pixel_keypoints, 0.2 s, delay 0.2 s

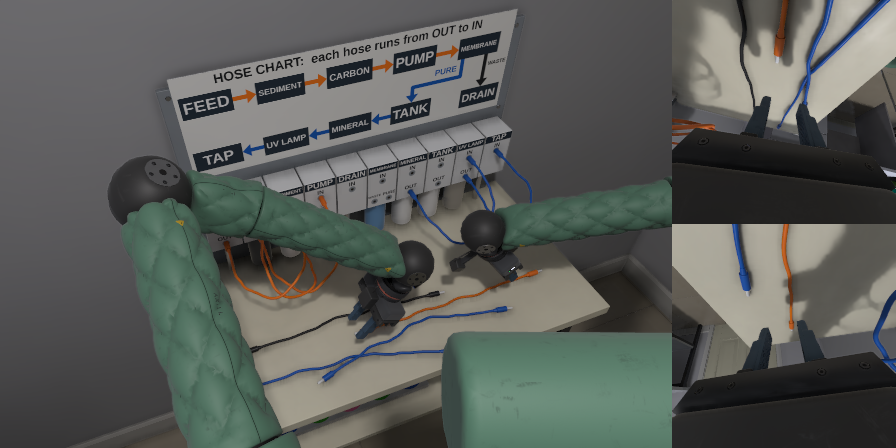R 396 106 1219, 47 44 77, -45 -62 64, 37. L 48 218 1133, -47 68 56, 33 72 -61, 37. Camera 1827, -3 -70 -71

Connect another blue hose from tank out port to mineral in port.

R643572505665620496654592499 L527634498510710485496681485
